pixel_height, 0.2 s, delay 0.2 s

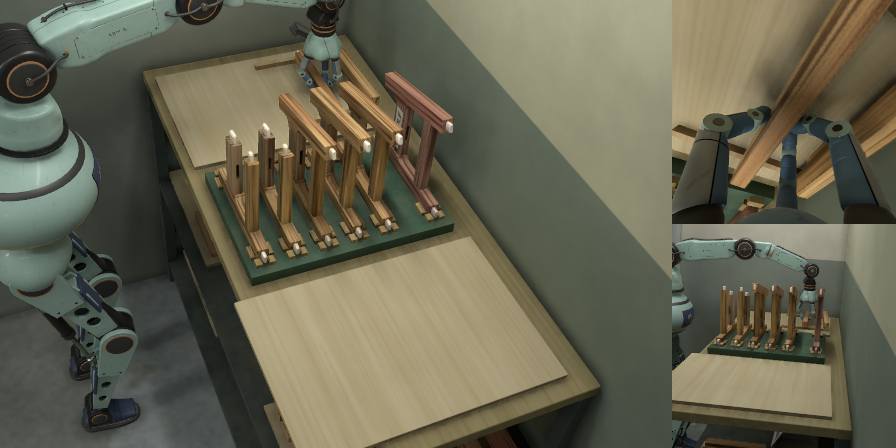R 48 1271 1714, 1 100 -2, 92 0 39, 17, tips 0 -25 146, 5 11 140, -6 11 140. Base. Camera 1315, 5 72 69, 100 -7 0

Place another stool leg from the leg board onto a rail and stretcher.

R318065110498519500485t500532482i480480481m519481482 B500500500
